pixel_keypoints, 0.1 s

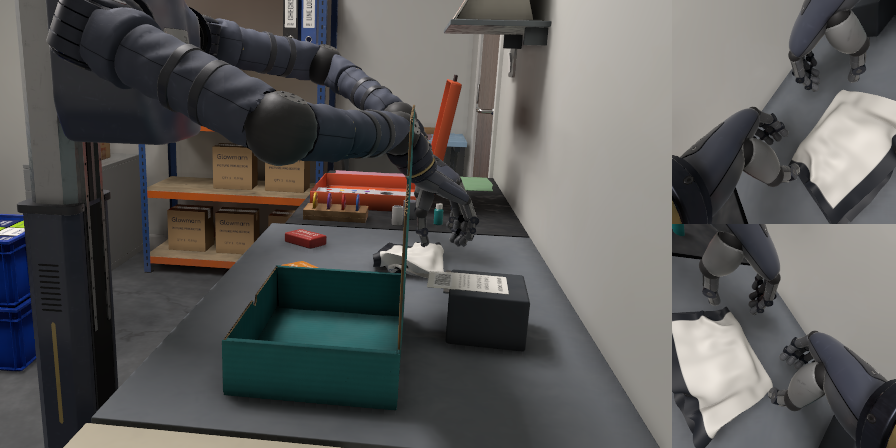R 192 26 1199, -2 97 24, 93 -6 36, 47, tips 15 16 124, 21 78 125, 4 78 126, -12 78 122, -28 80 109. L 206 -9 1335, -2 97 24, -84 -15 52, 47, tips 15 -15 124, 21 -78 125, 4 -78 125, -13 -78 122, -27 -81 109. Base. Camera 386, 3 -97 -24

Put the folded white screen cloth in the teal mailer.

R607422500587520500618516500t500500500i500500500m500500500r500500501l500499500 L603405500583489502617496499t500501500i500500500m500499500r500500500l499501500 B500500500
